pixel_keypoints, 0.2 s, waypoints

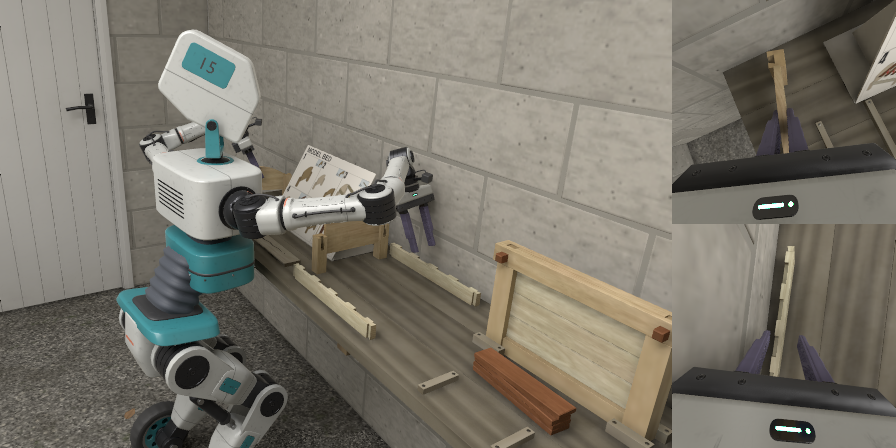R 254 61 1634, 26 96 14, -85 30 -44, 52. L -299 -191 2188, 35 83 44, 28 36 -89, 12. Base. Camera 731, 4 -93 -36

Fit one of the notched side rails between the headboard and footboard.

R576475501 L410385500424427502423425498
